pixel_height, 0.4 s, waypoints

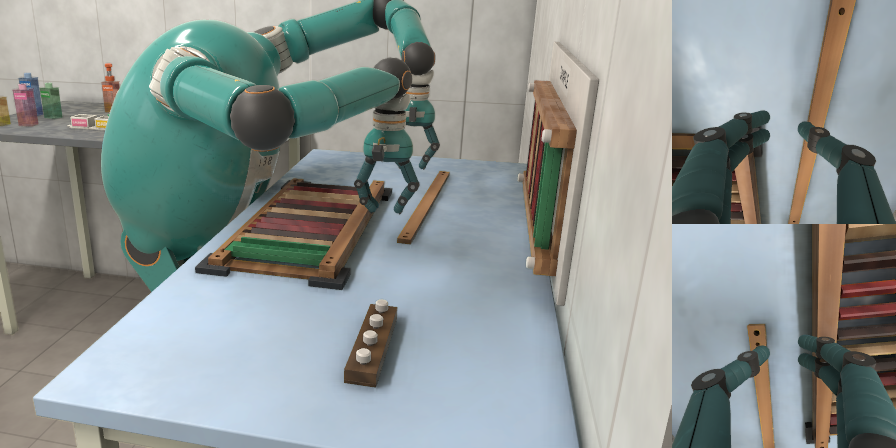R 98 390 1142, 0 100 0, -96 0 27, 31, tips 0 -25 146, 12 23 146, -12 23 147. L 182 387 1445, 0 100 -1, 96 0 -27, 30, tips 0 24 146, 12 -23 147, -12 -23 147. Base. Camera 458, 0 35 94, 100 -1 0

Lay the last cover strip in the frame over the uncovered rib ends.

R416199050500504500501t500500500i500500500m500500500 L440162051501504500501t500499499i500500500m500500500 B500500500
